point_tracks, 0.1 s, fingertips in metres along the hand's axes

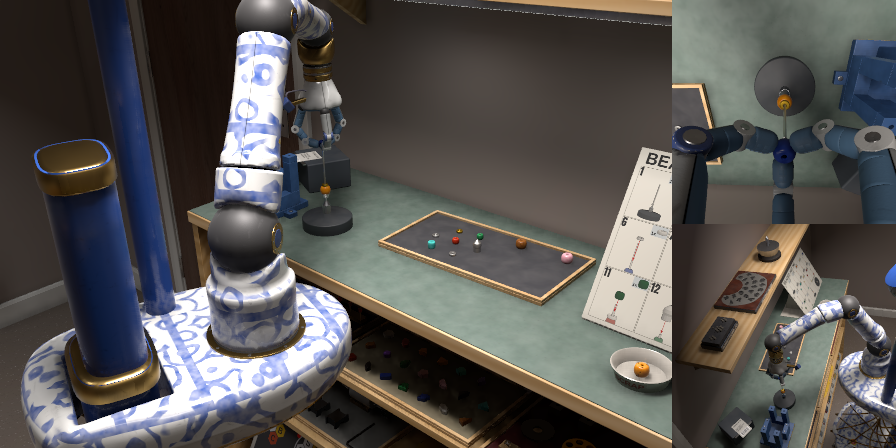R -28 -161 1575, 6 91 42, -26 -39 88, 13, tips 0 -14 132, 13 7 132, -13 7 132. Base. Camera 694, -5 -91 -42
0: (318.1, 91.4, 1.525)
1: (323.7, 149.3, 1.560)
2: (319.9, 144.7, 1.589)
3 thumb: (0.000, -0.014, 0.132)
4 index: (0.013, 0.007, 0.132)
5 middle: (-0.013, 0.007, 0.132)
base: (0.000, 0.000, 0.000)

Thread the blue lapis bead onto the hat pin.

0: (318.2, 93.5, 1.526)
1: (323.1, 150.5, 1.567)
2: (320.8, 147.6, 1.585)
3 thumb: (0.000, -0.010, 0.129)
4 index: (0.006, 0.004, 0.128)
5 middle: (-0.007, 0.003, 0.128)
